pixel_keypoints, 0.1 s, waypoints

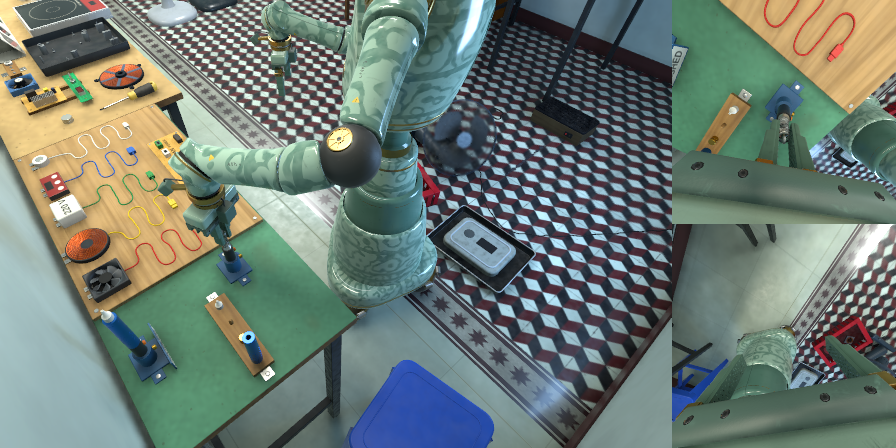R -169 -470 1343, 0 63 78, 8 -78 62, 110. L -244 25 875, 0 63 78, 42 -71 57, 13. Base. Camera 1625, 0 -63 -78

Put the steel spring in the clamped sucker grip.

R444235500 L373461501394503507379530494 B500500500
